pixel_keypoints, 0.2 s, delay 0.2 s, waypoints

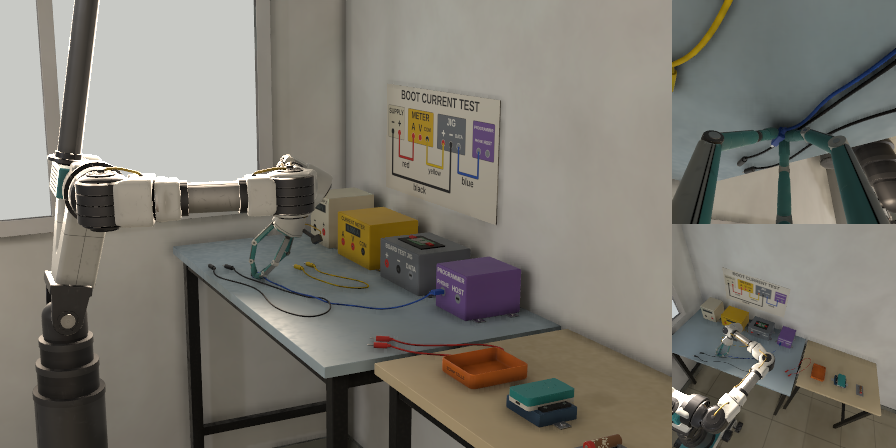R -203 129 2479, -51 79 32, -58 -4 -81, 2, tips 0 -15 197, 3 2 199, -3 2 199. Base. Camera 695, 0 -97 -22

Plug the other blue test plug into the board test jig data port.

R447490488436546497419547486t500524491i465480479m535480479 B500500500
